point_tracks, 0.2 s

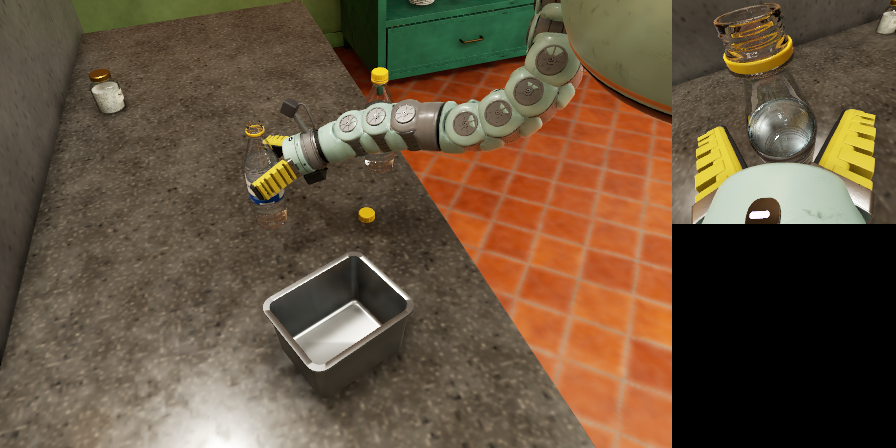R -135 -97 894, -91 28 31, 4 -69 73, 87. Camera 1420, -5 -73 -68
0: (320.1, 146.3, 0.857)
1: (254.6, 187.5, 0.855)
2: (263.4, 150.8, 0.933)

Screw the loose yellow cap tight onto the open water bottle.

0: (324.9, 143.9, 0.853)
1: (259.1, 185.3, 0.851)
2: (267.5, 148.5, 0.929)
